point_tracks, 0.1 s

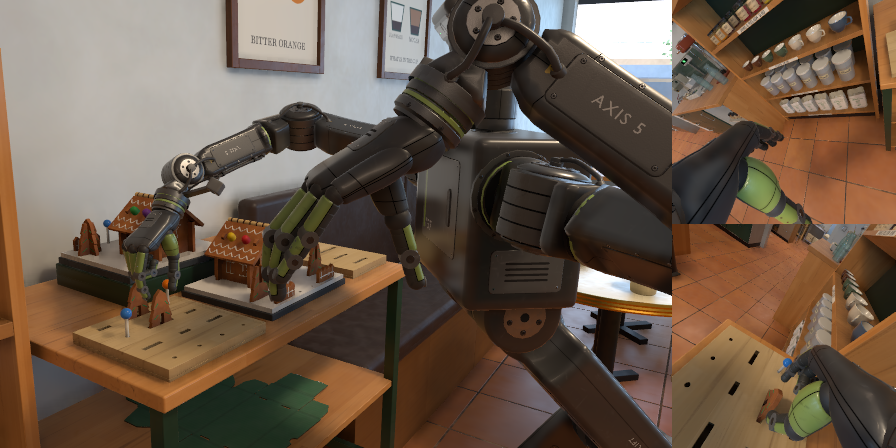R -315 114 1030, 9 98 15, -54 17 -83, 27, tips 15 18 124, 15 76 125, 6 44 74, -10 40 66, -21 39 59. L 10 45 488, -2 97 22, 99 -1 13, 96, tips 15 12 123, 21 -106 124, 4 -106 125, -13 -107 122, -28 -104 102. Base. Camera 1236, 2 -97 -22
0: (148.3, 220.6, 1.012)
1: (168.0, 283.7, 1.049)
2: (147.4, 290.6, 1.011)
3: (0.015, 0.018, 0.124)
4: (0.015, 0.076, 0.125)
5: (0.006, 0.044, 0.074)
6: (-0.010, 0.040, 0.066)
7: (-0.021, 0.039, 0.059)
10: (351.1, 132.6, 0.461)
11: (413.9, 275.0, 0.496)
12: (277.9, 277.8, 0.480)
13: (0.015, 0.012, 0.123)
14: (0.021, -0.106, 0.124)
15: (0.004, -0.106, 0.125)
16: (-0.013, -0.107, 0.122)
17: (-0.028, -0.104, 0.102)
base: (0.000, 0.000, 0.000)

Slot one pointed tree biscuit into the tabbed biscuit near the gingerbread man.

0: (148.6, 226.9, 1.015)
1: (167.0, 290.0, 1.050)
2: (149.0, 296.2, 1.016)
3: (0.015, 0.023, 0.124)
4: (0.015, 0.071, 0.125)
7: (-0.020, 0.039, 0.059)
10: (350.8, 132.6, 0.461)
11: (413.7, 275.0, 0.496)
12: (277.6, 277.8, 0.480)
